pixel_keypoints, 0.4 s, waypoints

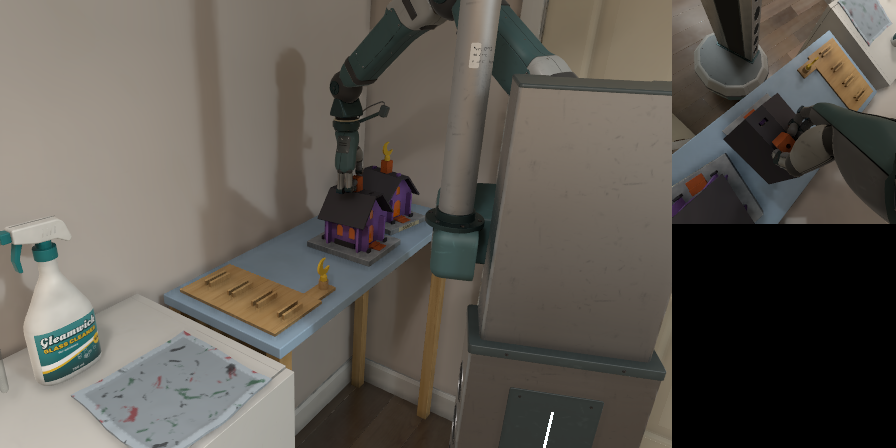R 55 -109 1336, 30 55 78, -38 82 -44, 15, tips 16 42 121, 23 71 93, 5 73 99. Base. Camera 582, 2 -92 -40

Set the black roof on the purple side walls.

R508389499522431498519440503t502510496i500499500m500499500 B500500500
